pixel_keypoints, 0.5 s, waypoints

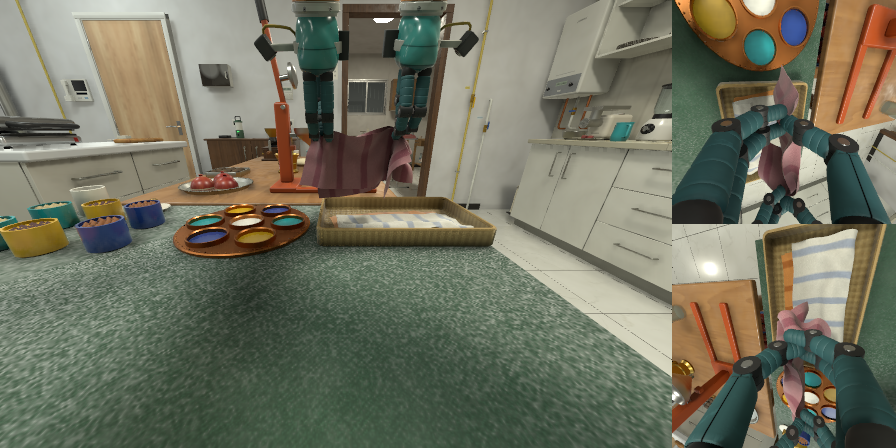R 115 -173 403, 1 73 68, 1 68 -73, 0, tips 0 14 137, 12 8 141, -12 22 145. L -23 -156 387, 1 73 68, 0 -68 73, 0, tips 0 5 141, 12 -5 143, -12 -4 146. Base. Head 0 22. Camera 180, 0 -93 -38

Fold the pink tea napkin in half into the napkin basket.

R604248600583357588585364593t500512489i500493496m500479492 L517252617514365594514372597t500477486i500516491m500525485 B500499500 E501499
